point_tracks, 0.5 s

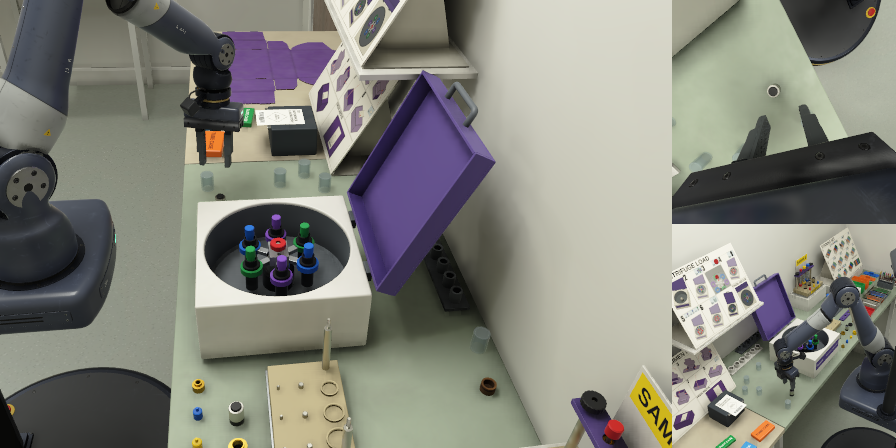R -250 -133 1283, -6 88 48, -99 -10 4, 42. Base. Camera 792, 6 -79 -61
0: (212.7, 102.6, 1.226)
1: (229.1, 160.0, 1.282)
2: (199.8, 157.3, 1.284)
base: (0.000, 0.000, 0.000)

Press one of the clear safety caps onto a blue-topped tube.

0: (200.3, 109.2, 1.257)
1: (218.9, 161.4, 1.327)
2: (190.9, 158.2, 1.331)
